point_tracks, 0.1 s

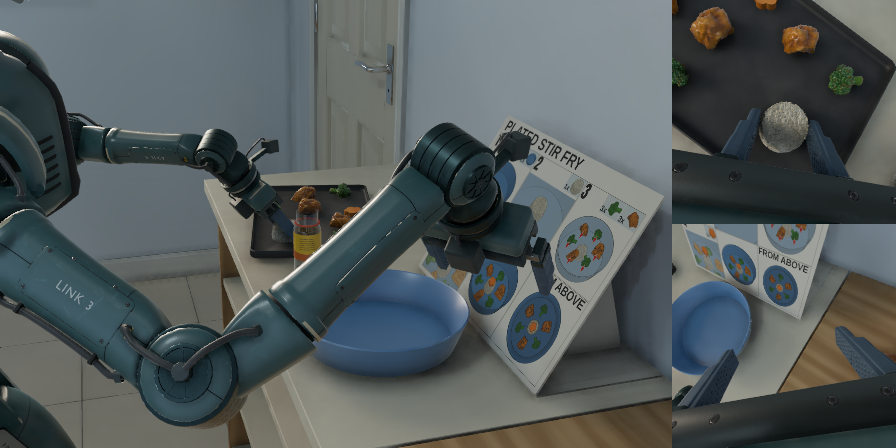R 175 51 937, 33 51 80, 85 21 -48, 110. L -95 6 1568, 54 63 56, 48 31 -82, 51. Base. Camera 611, 1 -93 -37
0: (470.7, 213.0, 0.841)
1: (439.0, 255.4, 0.968)
2: (548.6, 282.7, 0.906)
10: (245.7, 183.7, 1.501)
11: (292.5, 232.0, 1.539)
12: (276.2, 220.1, 1.597)
base: (0.000, 0.000, 0.000)

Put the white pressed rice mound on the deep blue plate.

0: (470.6, 213.0, 0.841)
1: (439.0, 255.4, 0.968)
2: (548.6, 282.7, 0.906)
10: (245.1, 167.7, 1.490)
11: (291.8, 216.4, 1.529)
12: (276.3, 205.7, 1.584)
